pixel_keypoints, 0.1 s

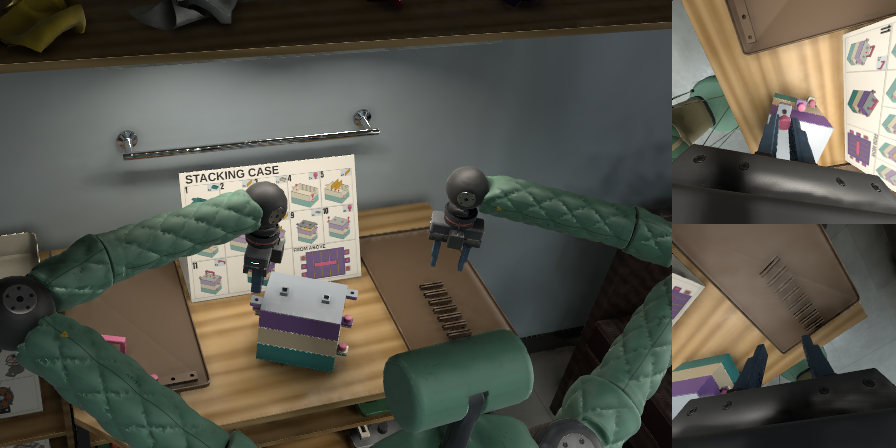R 246 84 1918, -11 76 64, 98 18 -3, 49. L -161 121 1787, -12 76 64, 13 -62 77, 15. Camera 1455, 11 -76 -64

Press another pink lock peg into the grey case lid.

R621493500 L426526505423586501422596508
